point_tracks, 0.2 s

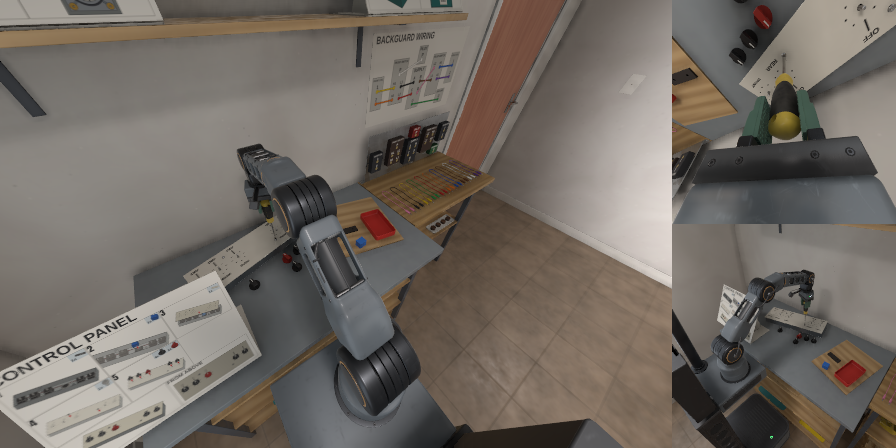R -244 -61 786, -1 70 72, -97 17 -18, 32. Base. Camera 750, 0 -71 -71
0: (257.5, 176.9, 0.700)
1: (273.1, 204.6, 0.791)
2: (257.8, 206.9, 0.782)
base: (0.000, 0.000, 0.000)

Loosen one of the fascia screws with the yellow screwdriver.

0: (257.7, 177.7, 0.703)
1: (271.9, 205.4, 0.793)
2: (259.4, 207.4, 0.784)
